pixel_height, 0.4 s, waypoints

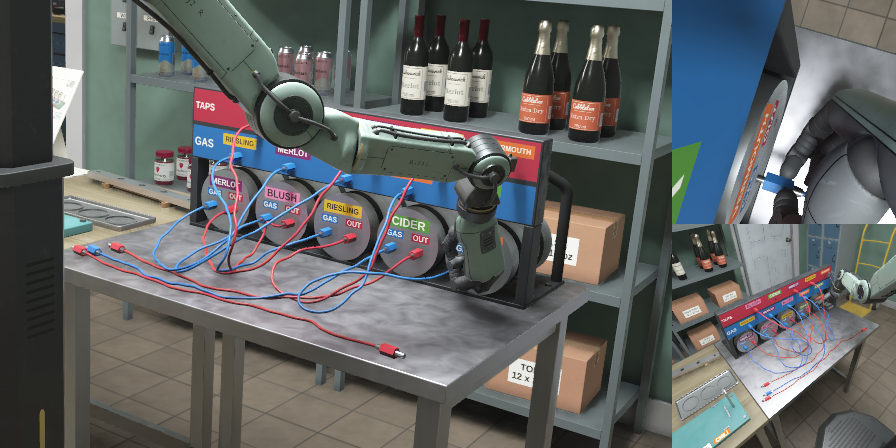R 245 506 1656, -38 57 73, 51 79 -34, 2, tips 19 40 128, 24 69 131, 8 52 83, -13 49 74. Base. Camera 558, 2 25 97, 100 -7 0

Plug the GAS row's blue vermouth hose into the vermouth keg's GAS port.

R456267053500500499498t503509496i502491495m500500498r500500499 B500500500
